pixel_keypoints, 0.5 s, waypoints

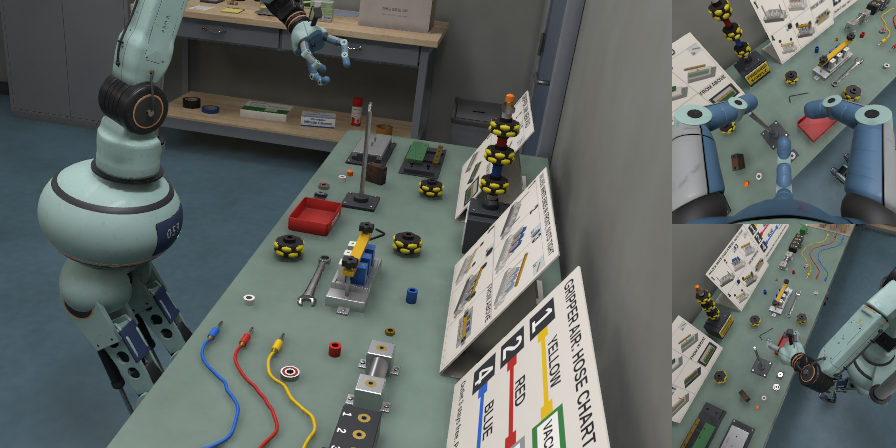R -11 -370 1778, 51 80 -31, -85 53 -2, 55, tips 0 -41 144, 28 16 135, -28 16 135. Base. Camera 755, 8 -91 -42

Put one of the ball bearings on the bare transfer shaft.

R476247520507300532486318541t500509491i498499497m502499497 B500500500
